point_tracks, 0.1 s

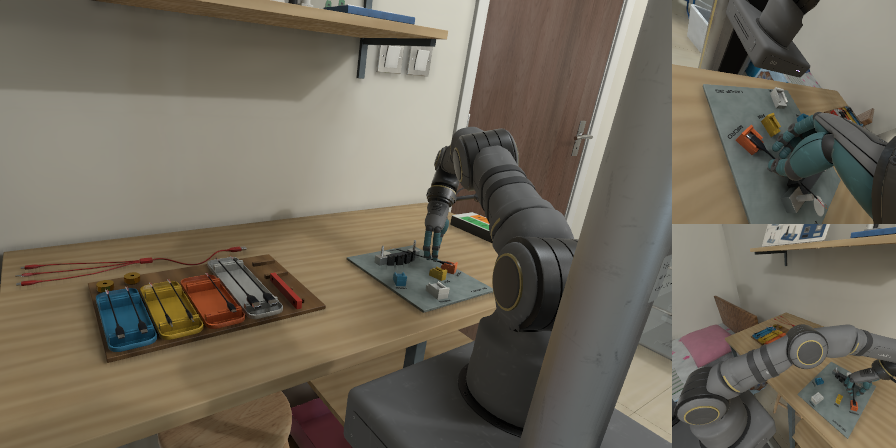R 215 67 987, -4 95 31, -49 25 -84, 10, tips 12 28 105, 20 50 105, 5 50 105. Base. Camera 409, 9 -94 -33
0: (438.7, 200.7, 0.950)
1: (434.5, 251.2, 0.999)
2: (430.4, 255.3, 0.975)
3: (0.012, 0.028, 0.105)
4: (0.020, 0.050, 0.105)
5: (0.005, 0.050, 0.105)
base: (0.000, 0.000, 0.000)

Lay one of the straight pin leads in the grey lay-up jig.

0: (447.8, 198.6, 0.943)
1: (442.0, 249.2, 0.994)
2: (437.9, 253.4, 0.969)
3: (0.012, 0.029, 0.105)
